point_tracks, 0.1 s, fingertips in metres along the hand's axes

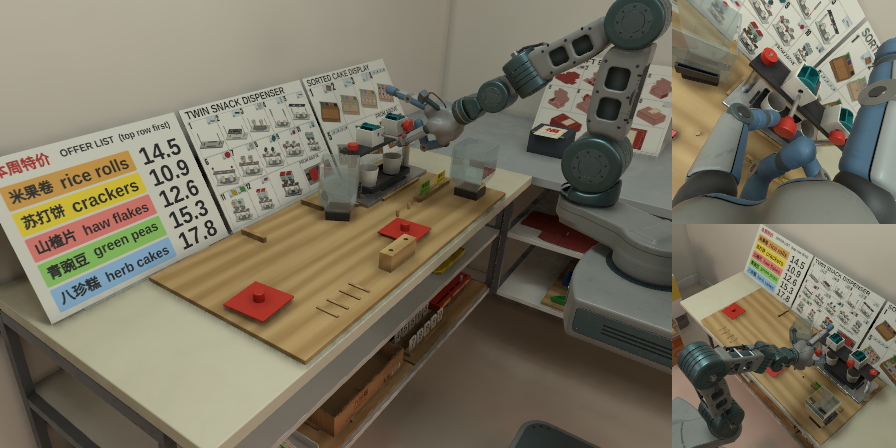R 174 -208 1361, -66 27 70, 61 -35 71, 24, tips 0 -20 157, 126 0 136, 0 23 159, 23 0 99. Base. Camera 607, 2 -89 -45
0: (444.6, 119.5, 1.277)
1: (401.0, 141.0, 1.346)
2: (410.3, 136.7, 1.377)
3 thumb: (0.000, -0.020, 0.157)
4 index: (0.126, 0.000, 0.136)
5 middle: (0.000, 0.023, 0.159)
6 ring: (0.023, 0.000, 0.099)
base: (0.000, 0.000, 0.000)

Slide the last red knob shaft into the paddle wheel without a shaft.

0: (441.2, 120.2, 1.277)
1: (399.7, 140.3, 1.353)
2: (406.1, 137.6, 1.373)
3 thumb: (0.000, -0.011, 0.153)
5 middle: (0.000, 0.009, 0.153)
